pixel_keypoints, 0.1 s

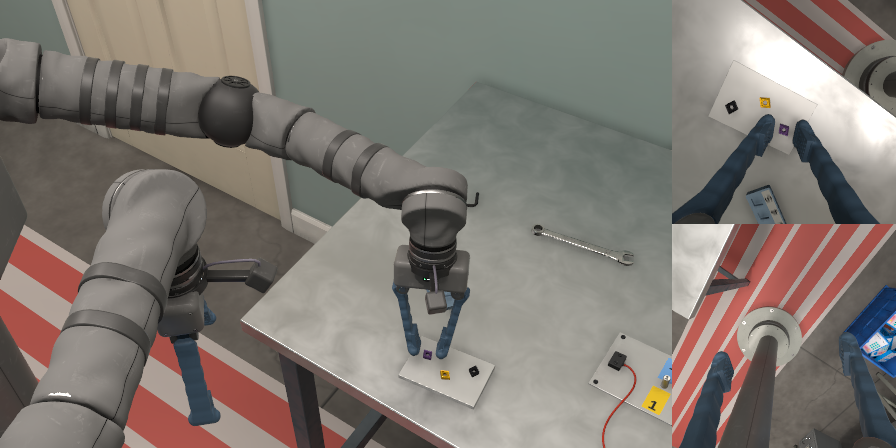R -156 164 974, 7 70 71, 13 70 -70, 124. L 136 176 1223, 3 82 57, -98 -9 19, 23. Camera 1047, -7 -70 -71

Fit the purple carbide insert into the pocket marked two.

R346610500 L591595510576686509602691510
